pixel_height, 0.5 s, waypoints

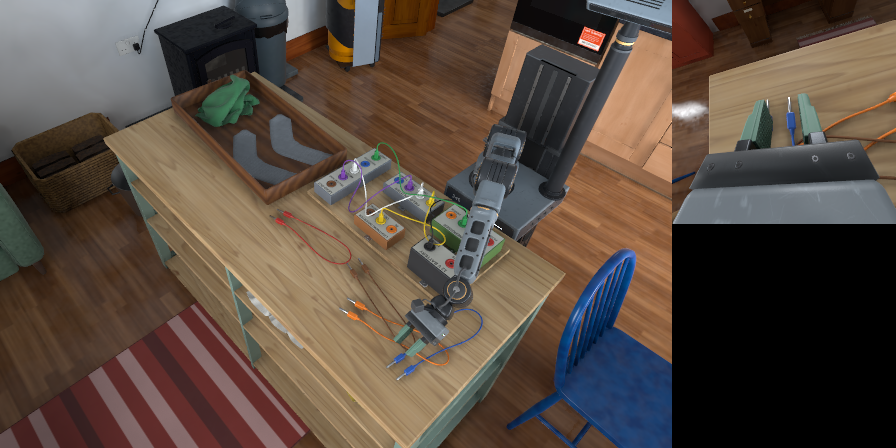R 188 1097 576, -70 50 -52, -59 0 80, 34. Base. Camera 1171, 1 74 67, 100 -1 0

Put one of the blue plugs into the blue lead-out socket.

R403353022500502499500 B500500500
